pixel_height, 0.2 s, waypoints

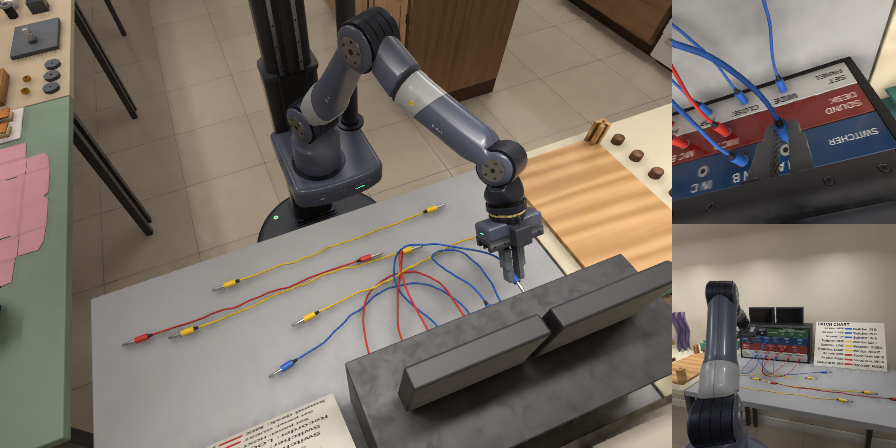R 300 732 384, 19 82 -54, 94 0 34, 12. Base. Camera 886, -5 82 58, 100 6 0

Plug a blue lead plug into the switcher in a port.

R511278153500500500488 B500500500
